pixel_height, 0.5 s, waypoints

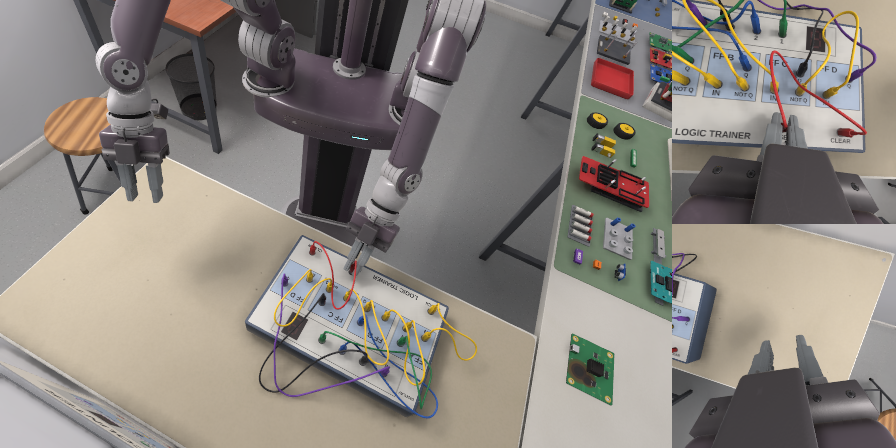R -287 603 440, 1 91 -41, -100 0 -1, 35. L 129 723 374, -30 81 -50, -86 0 52, 11. Base. Camera 806, 10 83 55, 99 -12 0

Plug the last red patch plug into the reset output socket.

R144192203500500500500 L351268069500500500489 B500500500
